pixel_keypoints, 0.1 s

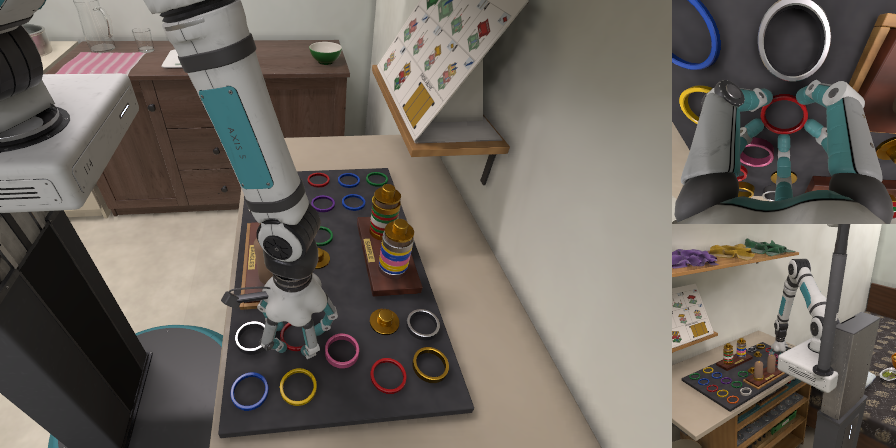R -70 194 694, -3 74 67, 67 -48 56, 56, tips 0 -36 146, 35 -11 146, 21 29 146, -21 29 146, -34 -11 146. Base. Camera 1464, 3 -74 -67

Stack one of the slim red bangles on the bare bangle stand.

R457597501445679503474642499t500501500i498501500m499498500r501499500l502501499 B500500500
